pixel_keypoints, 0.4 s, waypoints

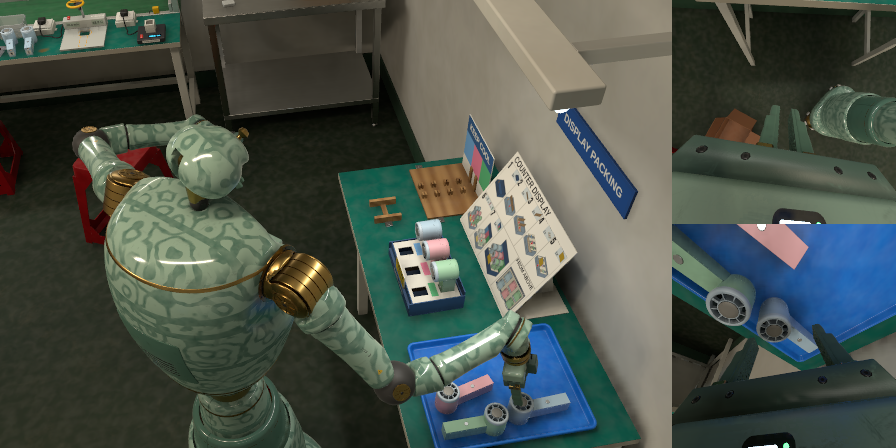R 446 391 1550, 27 74 62, 34 -67 66, 76. L -293 -127 1933, 45 65 62, -7 71 -70, 14. Base. Camera 1489, -2 -70 -71

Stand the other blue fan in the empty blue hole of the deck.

R678696501679766502685716501 L380394500 B500500500
